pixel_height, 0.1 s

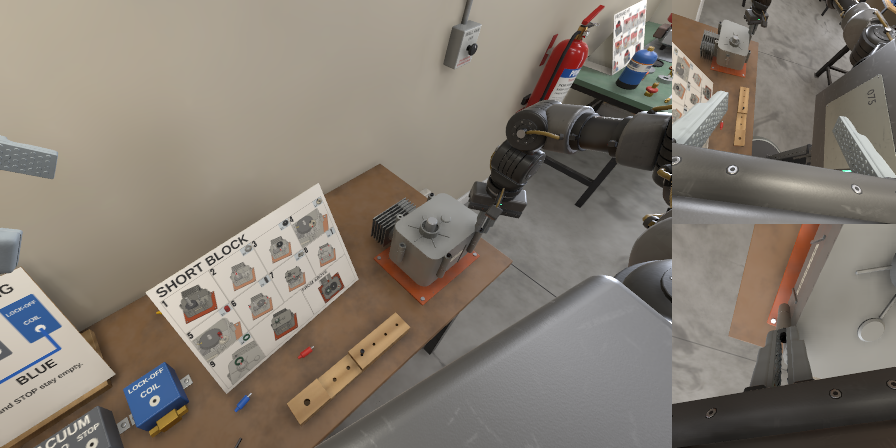R 362 633 520, 0 100 0, -96 0 29, 8. L -192 141 140, 78 56 26, 47 -26 -84, 110. Base. Camera 805, 0 77 64, 100 0 0

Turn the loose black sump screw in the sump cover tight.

R481226171500536501515 L014194664 B500500500
